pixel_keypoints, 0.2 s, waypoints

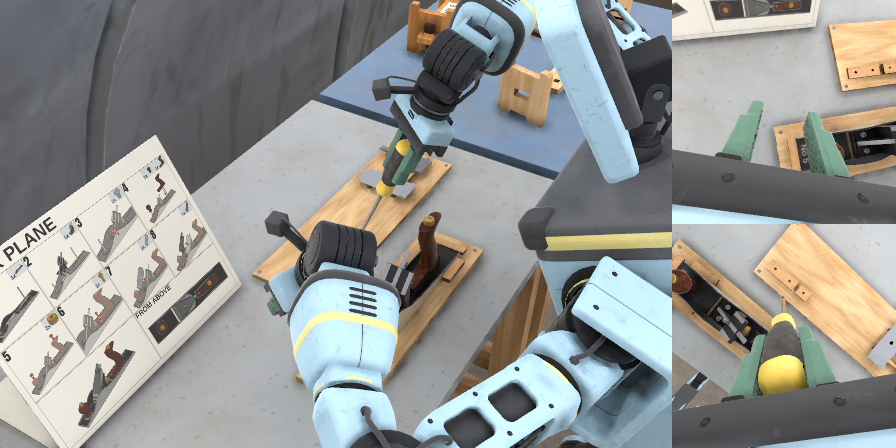R 95 -87 1349, -37 72 59, -34 -69 63, 29. L -66 106 1208, -34 34 88, 80 -39 46, 41. Base. Camera 1025, 0 -78 -63

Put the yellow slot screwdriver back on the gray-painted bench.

R592319511557415511550403494 L482552507480573508440597511 B500500500
